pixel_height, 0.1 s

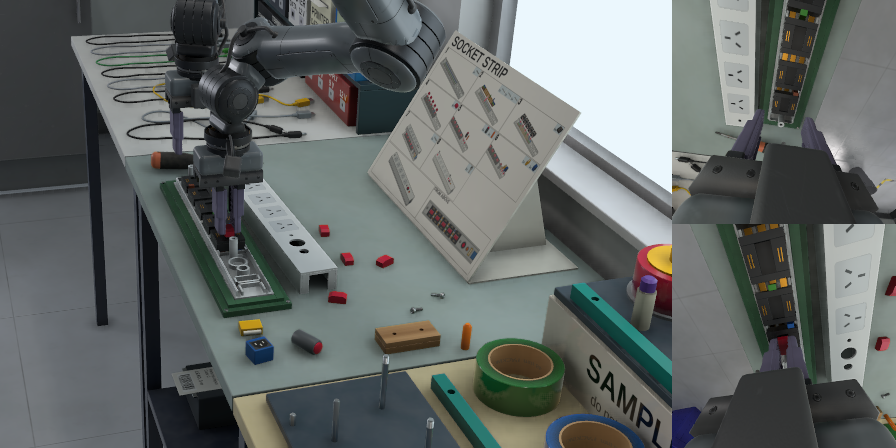R -128 726 1454, 0 100 0, 94 0 34, 13. L -197 678 1651, 0 100 0, -94 0 -34, 55. Base. Camera 786, 2 44 90, 100 -5 0

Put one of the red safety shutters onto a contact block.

R227225056500500500487 L196142107 B500500500
